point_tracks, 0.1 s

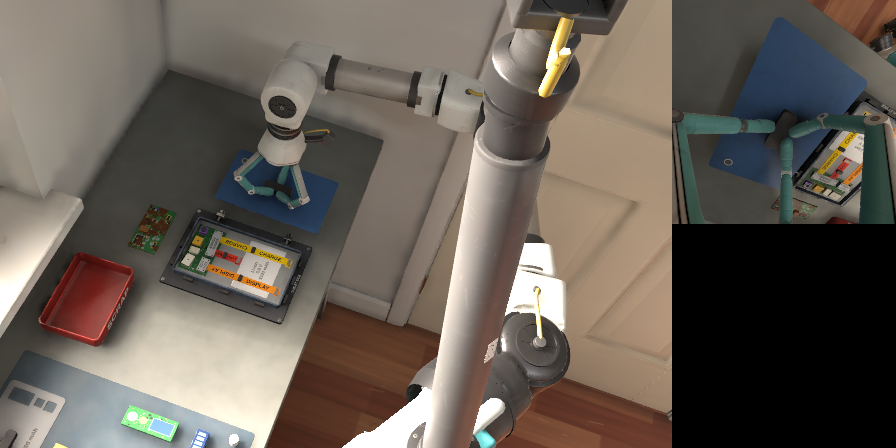R -116 -49 1497, -13 57 81, -32 75 -58, 17, tips 0 -19 167, 9 9 165, -9 9 165. Camera 2037, 11 -55 -83
0: (279.7, 157.9, 1.399)
1: (278.4, 190.4, 1.508)
2: (271.4, 204.5, 1.486)
3: (0.000, -0.019, 0.167)
4: (0.009, 0.009, 0.165)
5: (-0.009, 0.009, 0.165)

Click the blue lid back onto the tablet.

0: (264.4, 181.7, 1.367)
1: (261.5, 217.3, 1.469)
2: (257.2, 225.9, 1.456)
3: (0.000, -0.008, 0.162)
4: (0.005, 0.002, 0.161)
5: (-0.005, 0.002, 0.161)
